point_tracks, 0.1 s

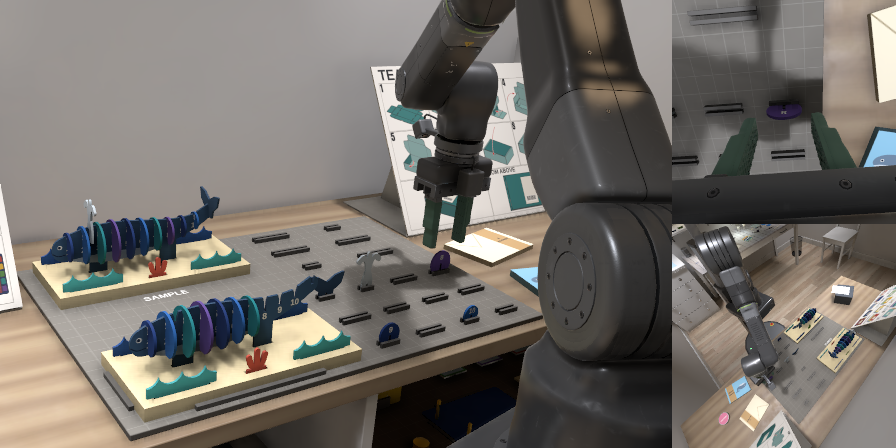R 163 18 1189, -9 93 35, 81 -13 57, 48. Base. Camera 487, 9 -93 -35
0: (455.2, 158.1, 1.148)
1: (426.6, 238.5, 1.170)
2: (459.9, 232.1, 1.209)
base: (0.000, 0.000, 0.000)

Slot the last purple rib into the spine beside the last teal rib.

0: (454.2, 160.7, 1.149)
1: (425.7, 240.9, 1.172)
2: (459.4, 234.4, 1.210)
